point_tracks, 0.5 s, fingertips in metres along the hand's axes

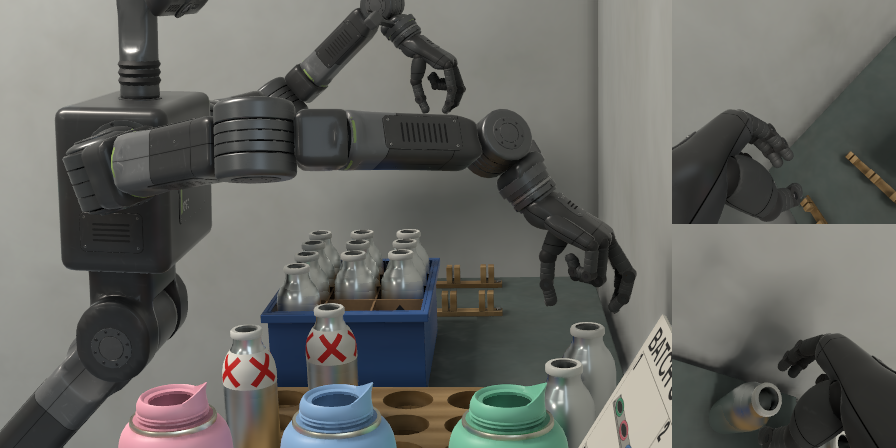R 309 92 1384, 5 98 21, 92 4 -38, 64, tips 14 7 124, 23 86 126, 6 86 125, -10 40 66, -21 39 59. L 190 -224 2108, 5 98 21, -92 -3 39, 26, tips 15 -27 124, 21 -68 126, 4 -67 125, -9 -33 67, -20 -33 62. Base. Camera 1384, -5 -98 -21
0: (582.2, 202.4, 1.359)
1: (548.6, 294.5, 1.400)
2: (616.6, 298.8, 1.368)
3 thumb: (0.014, 0.007, 0.124)
4 index: (0.023, 0.086, 0.126)
5 middle: (0.006, 0.086, 0.125)
6 ring: (-0.010, 0.040, 0.066)
7 little: (-0.021, 0.039, 0.059)
10: (432.7, 41.4, 2.083)
11: (423.5, 105.4, 2.117)
12: (446.5, 105.1, 2.099)
13 thumb: (0.015, -0.027, 0.124)
14 index: (0.021, -0.068, 0.126)
15 middle: (0.004, -0.067, 0.125)
16 ring: (-0.009, -0.033, 0.067)
17 little: (-0.020, -0.033, 0.062)
base: (0.000, 0.000, 0.000)

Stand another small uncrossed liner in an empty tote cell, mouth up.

0: (586.3, 212.6, 1.356)
1: (554.4, 304.9, 1.397)
2: (619.5, 309.0, 1.365)
3 thumb: (0.015, 0.011, 0.124)
4 index: (0.023, 0.084, 0.126)
5 middle: (0.006, 0.083, 0.125)
10: (432.6, 41.4, 2.084)
11: (423.5, 105.3, 2.117)
12: (446.2, 105.1, 2.100)
13 thumb: (0.016, -0.028, 0.124)
15 middle: (0.004, -0.066, 0.124)
16 ring: (-0.010, -0.033, 0.068)
17 little: (-0.020, -0.034, 0.063)
